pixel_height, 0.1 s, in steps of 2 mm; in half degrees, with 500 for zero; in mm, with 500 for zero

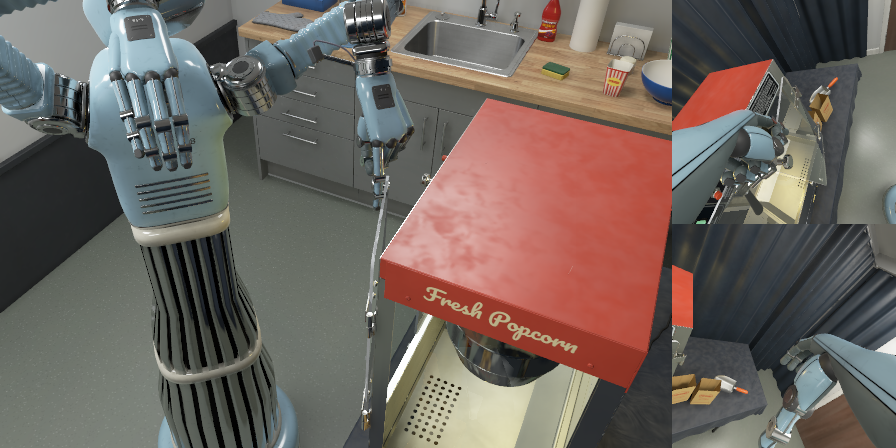R -220 439 700, 0 100 0, 30 0 -95, 108, tips 16 23 126, 25 155 127, 7 155 127, -11 156 122, -28 156 103. L 57 631 891, -18 93 33, -34 -37 87, 0, tips 34 -119 85, 32 -167 127, 6 -62 69, -9 -58 63, -22 -57 57. Camera 2080, 0 65 76, 100 0 0

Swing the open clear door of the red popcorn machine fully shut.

R172131820 L380167723496492495500t501500500i500500500m500500500r500500500l500500500
